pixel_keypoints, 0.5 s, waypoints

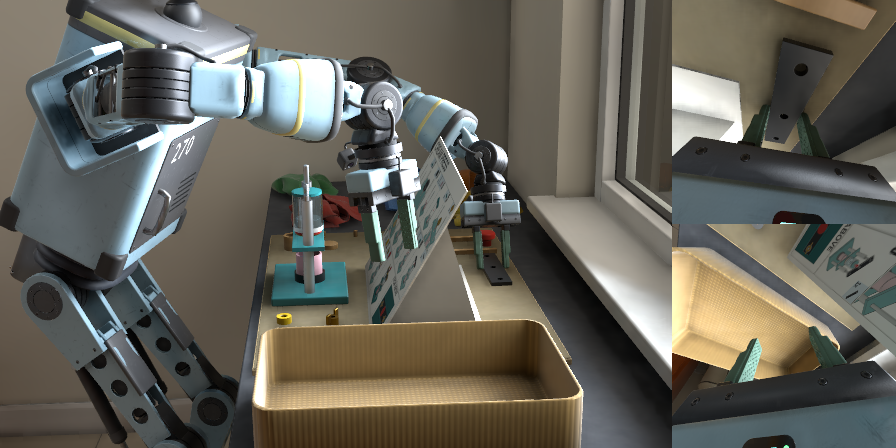R 85 34 1450, 16 97 16, 66 -23 71, 67. L 309 77 1943, 4 99 -13, 100 -4 3, 39. Base. Camera 654, -3 -96 -28

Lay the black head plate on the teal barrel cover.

L650427507661515505636515510 B500500500
